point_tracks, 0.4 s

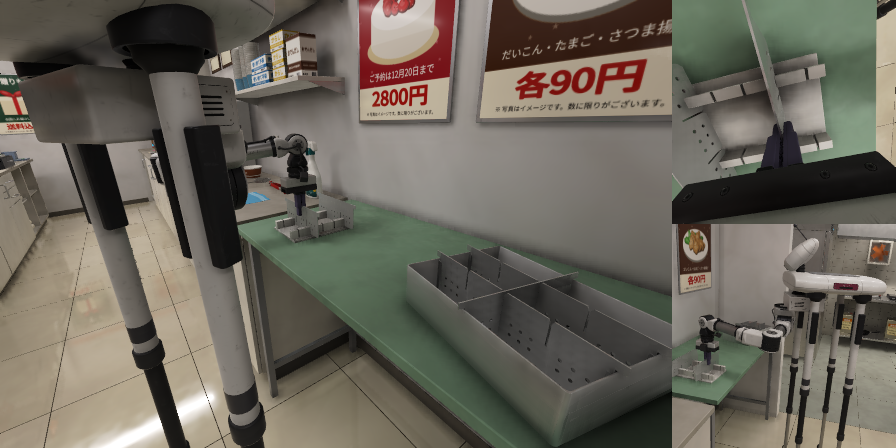R -120 -42 1047, 4 94 33, -84 21 -50, 2. Base. Camera 376, -4 -94 -33
0: (297.2, 175.7, 1.008)
1: (302.8, 210.1, 1.053)
2: (297.0, 211.2, 1.042)
base: (0.000, 0.000, 0.000)

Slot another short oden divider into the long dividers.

0: (295.5, 155.6, 0.986)
1: (301.1, 191.5, 1.030)
2: (295.7, 192.4, 1.020)
